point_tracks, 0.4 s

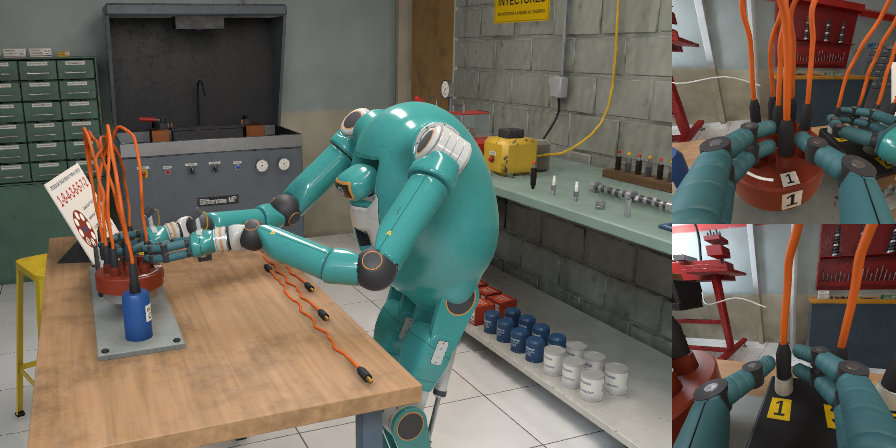R -554 64 1707, -86 24 -44, -49 -25 83, 18, tips 0 -18 144, 12 17 147, -12 17 146. L -419 61 1594, -99 15 -6, -9 -22 97, 19, tips 0 20 145, 12 -16 146, -12 -16 147. Base. Camera 595, -1 -97 -25
0: (154.9, 237.1, 1.760)
1: (108.2, 251.4, 1.691)
2: (104.7, 247.1, 1.723)
3: (0.000, -0.018, 0.144)
4: (0.012, 0.017, 0.147)
5: (-0.012, 0.017, 0.146)
10: (202.7, 241.7, 1.602)
11: (151.1, 247.6, 1.613)
12: (148.3, 252.1, 1.576)
13: (0.000, 0.020, 0.145)
14: (0.012, -0.016, 0.146)
15: (-0.012, -0.016, 0.147)
base: (0.000, 0.000, 0.000)

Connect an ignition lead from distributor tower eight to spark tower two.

0: (169.0, 231.0, 1.777)
1: (123.9, 246.0, 1.706)
2: (119.6, 241.3, 1.741)
3: (0.000, -0.020, 0.145)
4: (0.012, 0.019, 0.147)
5: (-0.012, 0.020, 0.146)
10: (218.7, 237.6, 1.597)
11: (167.3, 243.9, 1.612)
12: (164.4, 248.5, 1.571)
13: (0.000, 0.020, 0.146)
14: (0.012, -0.019, 0.146)
15: (-0.012, -0.018, 0.147)
